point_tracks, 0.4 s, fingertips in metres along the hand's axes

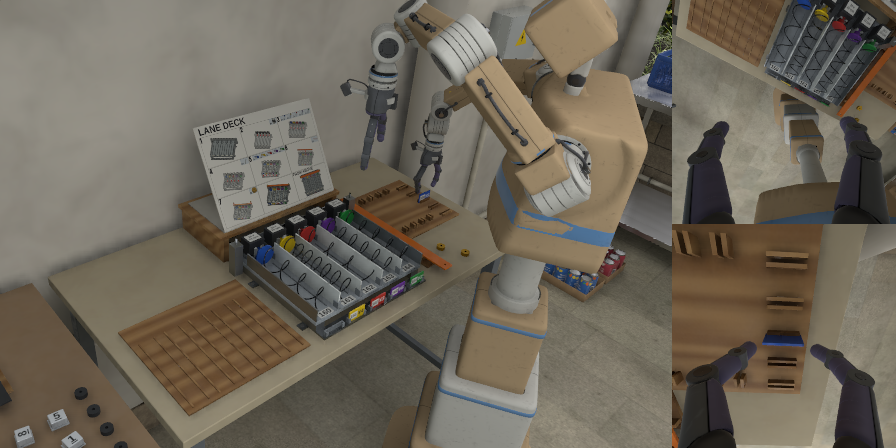R 310 -130 2155, -9 83 55, 73 -32 61, 63, tips 0 -40 146, 0 39 147. L 81 -164 1371, -9 83 55, 29 -50 81, 126, tips 0 75 146, 0 -74 147. Base. Camera 1105, 9 -83 -55
0: (430.9, 154.3, 2.089)
1: (417.0, 188.8, 2.129)
2: (432.4, 181.9, 2.180)
3 thumb: (0.000, -0.040, 0.146)
4 index: (0.000, 0.039, 0.147)
10: (379.1, 96.7, 1.305)
11: (379.8, 135.3, 1.430)
12: (363.6, 162.4, 1.311)
13 thumb: (0.000, 0.075, 0.146)
14 index: (0.000, -0.074, 0.147)
base: (0.000, 0.000, 0.000)

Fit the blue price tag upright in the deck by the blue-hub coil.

0: (429.8, 160.5, 2.101)
1: (416.0, 194.7, 2.141)
2: (431.4, 187.7, 2.192)
3 thumb: (0.000, -0.041, 0.146)
4 index: (0.000, 0.040, 0.147)
10: (378.9, 96.7, 1.305)
11: (379.6, 135.3, 1.430)
12: (363.4, 162.5, 1.312)
